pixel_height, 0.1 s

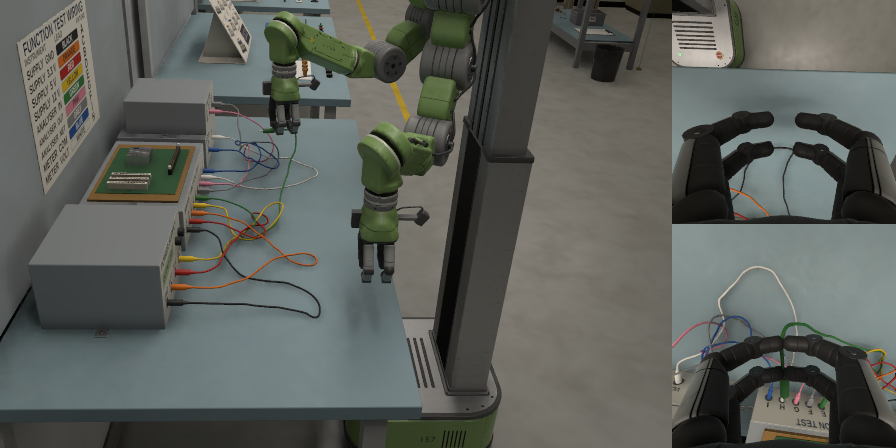R -102 640 1601, 0 100 -1, 33 -1 -94, 0, tips 19 -7 131, 18 7 131, -18 8 130, -18 -8 130. L 104 695 1053, 0 100 1, 6 1 -100, 20, tips 18 18 131, 18 -18 130, -18 -19 130, -18 18 131. Base. Camera 781, 2 49 87, 100 -5 0

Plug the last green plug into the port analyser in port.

R277126141501518500500t500512492i500481487m500484490r500516489 L372273086500500500500t500500500i500500500m500500500r500500500 B500500500
